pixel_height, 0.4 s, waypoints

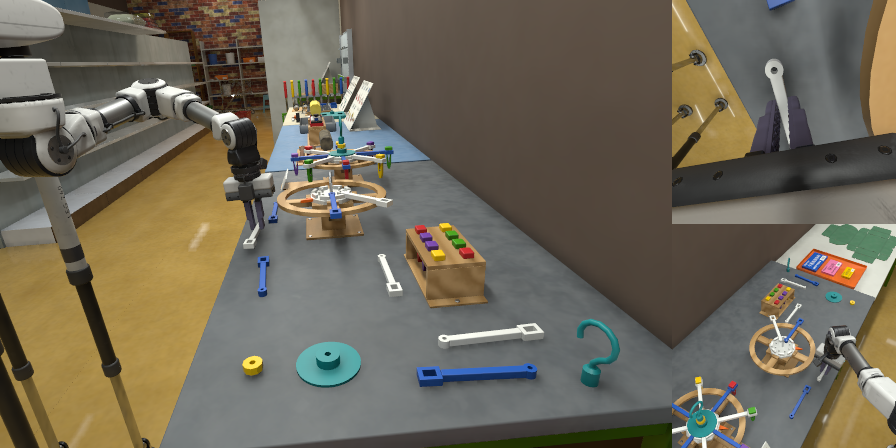R -218 367 976, 6 100 1, 100 -6 -3, 11. Base. Camera 402, -2 36 93, 100 6 0

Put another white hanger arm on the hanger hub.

R261188124497514501489
